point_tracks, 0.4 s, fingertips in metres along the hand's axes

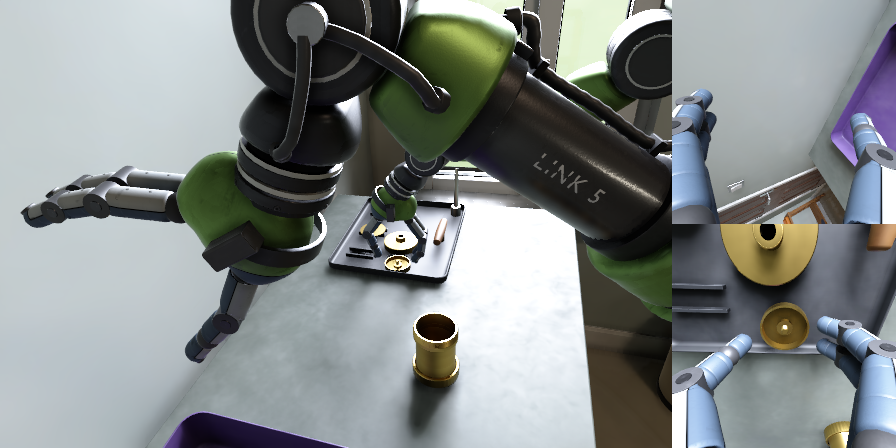R 127 59 949, 12 85 51, 96 3 -27, 62, tips 0 -40 145, 12 39 147, -12 39 146. L -148 41 331, -82 40 41, 55 75 36, 126, tips 0 75 145, 12 -74 147, -12 -74 147. Base. Camera 598, -12 -85 -51
0: (392.5, 201.1, 0.887)
1: (376.3, 250.1, 0.960)
2: (415.3, 252.1, 0.938)
3 thumb: (0.000, -0.040, 0.145)
4 index: (0.012, 0.039, 0.147)
5 middle: (-0.012, 0.039, 0.146)
10: (255.8, 212.6, 0.282)
11: (199.4, 344.8, 0.358)
12: (56.7, 203.0, 0.305)
13 thumb: (0.000, 0.075, 0.145)
14 index: (0.012, -0.074, 0.147)
15 middle: (-0.012, -0.074, 0.147)
base: (0.000, 0.000, 0.000)

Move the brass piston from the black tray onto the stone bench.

0: (393.2, 212.2, 0.901)
1: (377.1, 259.6, 0.974)
2: (415.6, 261.8, 0.951)
4 index: (0.012, 0.040, 0.147)
5 middle: (-0.012, 0.040, 0.146)
10: (255.4, 212.6, 0.282)
11: (199.3, 344.8, 0.358)
12: (56.6, 203.0, 0.305)
